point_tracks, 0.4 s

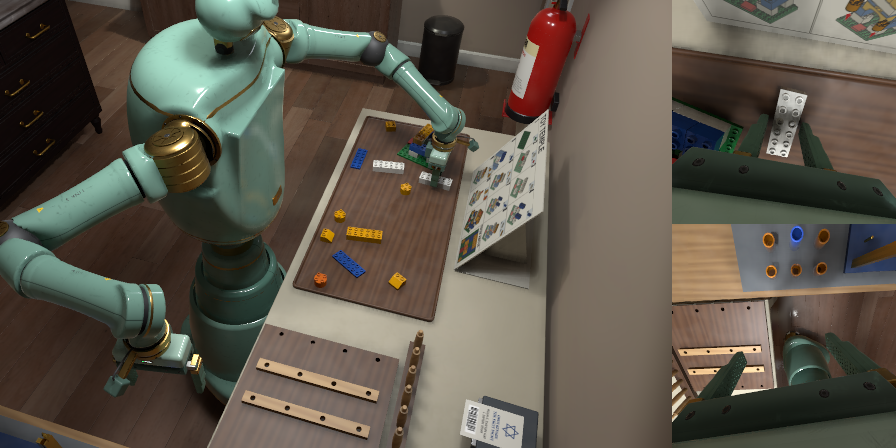R -294 271 934, -2 70 71, -99 -9 6, 110. L 302 -140 1627, -2 69 73, -37 67 -65, 44. Base. Camera 1091, 2 -70 -72
0: (149.5, 342.5, 0.849)
1: (202.0, 384.1, 0.930)
2: (128.6, 376.0, 0.938)
10: (442.0, 144.9, 1.540)
11: (432.7, 183.1, 1.607)
12: (438.0, 170.1, 1.648)
base: (0.000, 0.000, 0.000)

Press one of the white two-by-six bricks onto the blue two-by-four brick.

0: (149.4, 342.6, 0.849)
1: (201.9, 384.2, 0.930)
2: (128.5, 376.1, 0.938)
10: (441.8, 145.6, 1.542)
11: (432.6, 183.7, 1.609)
12: (437.9, 170.8, 1.650)
